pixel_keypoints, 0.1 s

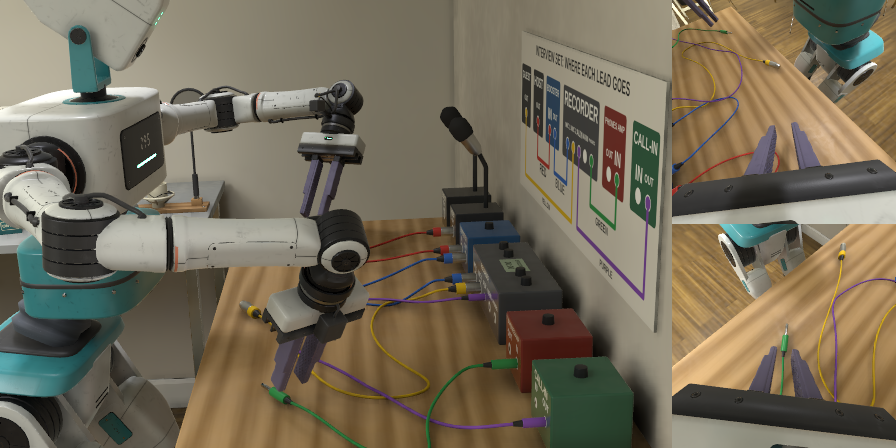R -62 208 1282, -26 72 64, 81 -20 56, 27. L -43 -26 1873, -25 92 -31, -89 -9 44, 29. Base. Camera 598, -4 -96 -27

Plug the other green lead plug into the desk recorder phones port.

R468654517432744517460730516 L492400500 B500500500
